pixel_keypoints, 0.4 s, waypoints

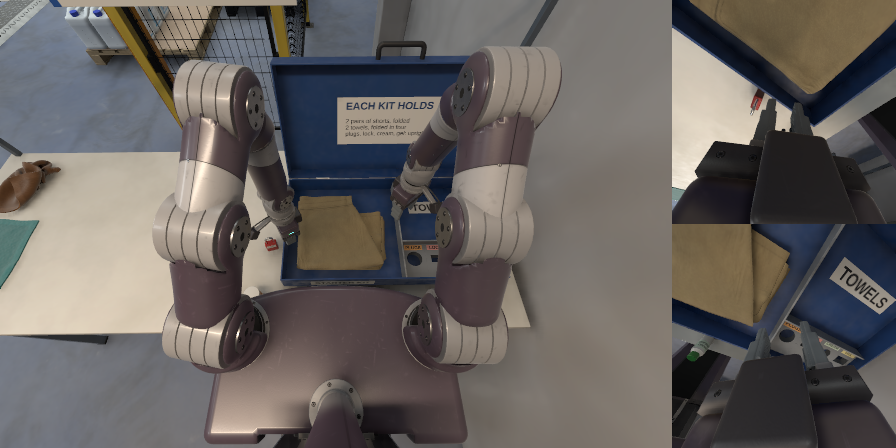R 194 -42 781, 0 47 88, 76 -58 30, 45. L -141 35 797, -3 46 89, 49 78 -39, 24. Base. Head 0 62. Camera 1666, 0 -47 -88

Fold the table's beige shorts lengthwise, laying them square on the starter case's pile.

R575440500 L458509553462541548461526545 B500500500
